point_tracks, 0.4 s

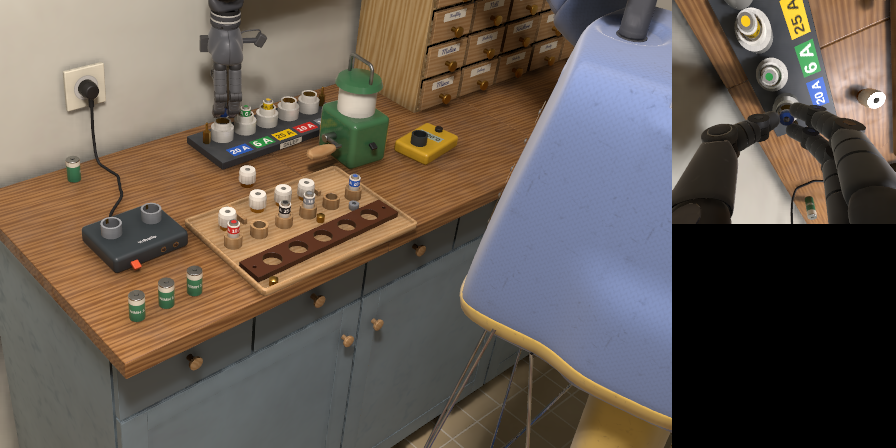R -236 -248 1821, -10 82 57, 28 57 -77, 10, tips 0 -17 177, 15 17 179, -15 14 178. Camera 1817, 9 -82 -57
0: (223.5, 50.2, 1.753)
1: (220.6, 100.4, 1.832)
2: (223.2, 107.1, 1.809)
3: (0.000, -0.017, 0.177)
4: (0.015, 0.017, 0.179)
5: (-0.015, 0.014, 0.178)

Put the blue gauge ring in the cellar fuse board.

0: (223.4, 53.5, 1.755)
1: (220.9, 104.5, 1.831)
2: (222.6, 109.0, 1.815)
3: (0.000, -0.015, 0.176)
4: (0.015, 0.014, 0.177)
5: (-0.015, 0.012, 0.178)
